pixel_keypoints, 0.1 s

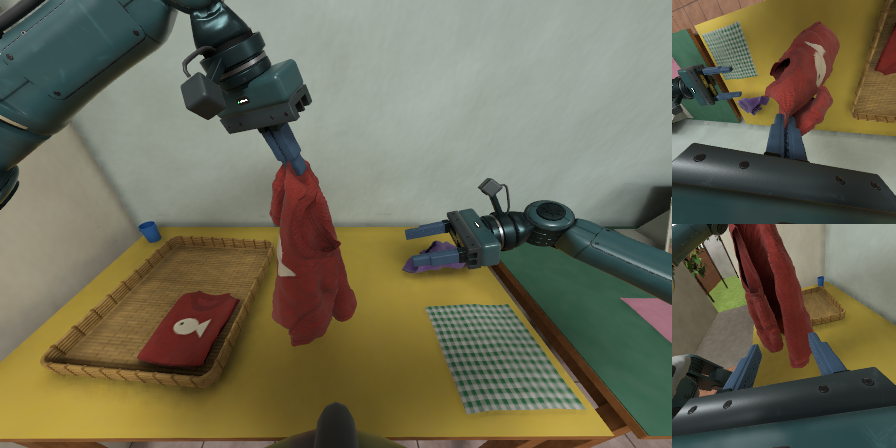R 151 42 433, -95 21 24, 9 -57 82, 66. L -61 -87 340, 33 64 70, -89 -4 46, 2. Base. Head 0 35. Camera 610, 0 -82 -57

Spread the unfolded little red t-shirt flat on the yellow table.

R647513500 L412282497455412498464412501 B500500500 E500500
